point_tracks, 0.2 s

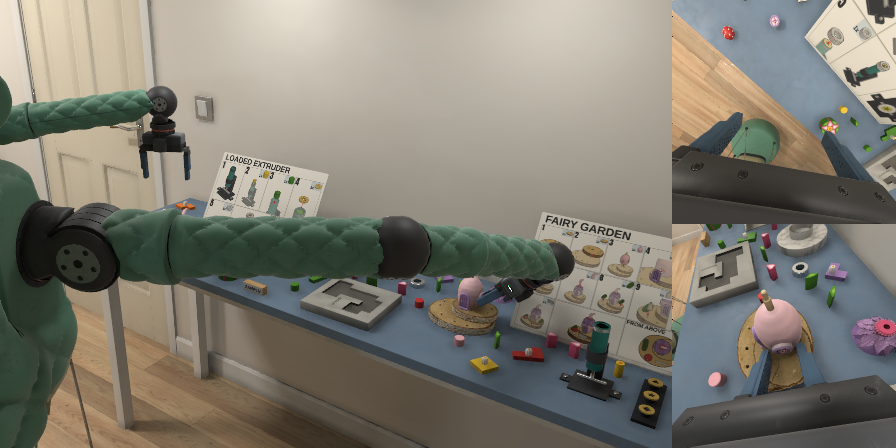R 375 185 1547, -59 48 65, 61 -27 75, 35. L -487 -142 1779, -2 93 36, 100 5 -6, 110. Base. Camera 795, 2 -93 -36
0: (522.9, 276.9, 1.469)
1: (480.4, 301.1, 1.527)
2: (489.7, 293.2, 1.568)
10: (162.5, 132.6, 1.736)
11: (187.9, 174.7, 1.775)
12: (143.6, 172.7, 1.783)
base: (0.000, 0.000, 0.000)

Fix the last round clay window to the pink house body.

0: (524.0, 276.3, 1.466)
1: (480.9, 300.9, 1.522)
2: (491.2, 292.2, 1.567)
10: (162.1, 132.9, 1.735)
11: (187.5, 175.0, 1.774)
12: (143.3, 172.9, 1.783)
